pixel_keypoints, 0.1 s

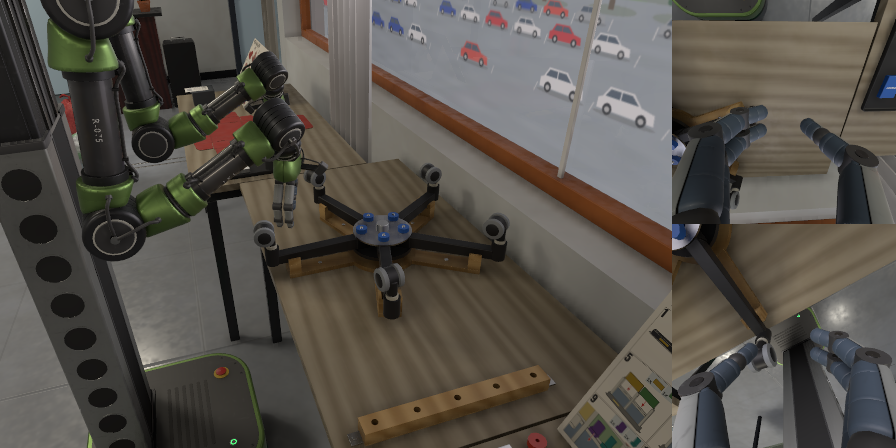R -104 -26 1094, -3 86 51, -11 50 -86, 58, tips 0 -38 145, 12 37 147, -12 37 147. L -159 -248 1468, 12 82 56, -22 -53 82, 36, tips 0 27 145, 12 -26 146, -12 -27 147. Base. Camera 740, -3 -86 -50

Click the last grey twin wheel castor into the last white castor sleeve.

R475419449482486449469509455t500500500i500500500m500500500 L438315500444366502447380498t500500500i500500500m500499500 B500500500
